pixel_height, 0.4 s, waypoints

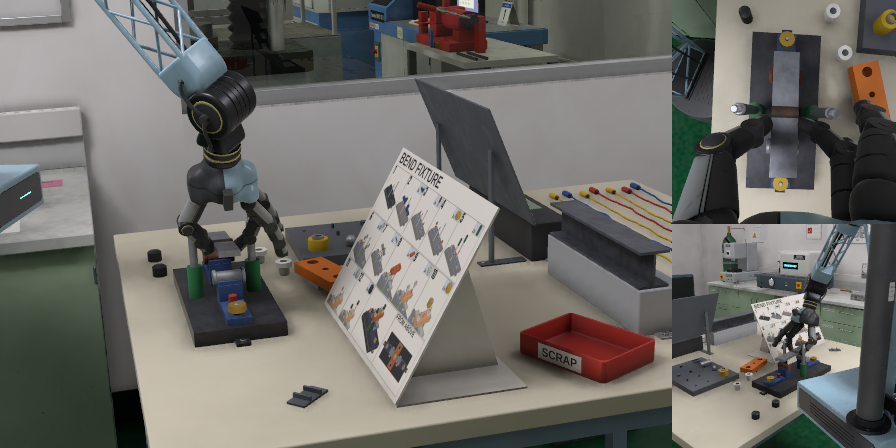R -213 519 1735, -10 91 41, 97 0 24, 28, tips 0 -26 175, 30 99 175, 0 26 178, -30 94 176. Base. Camera 642, -1 27 96, 100 4 0

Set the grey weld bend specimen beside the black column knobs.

R217194205500500500485t500534484i500500500m500448469r500500500 B500500500
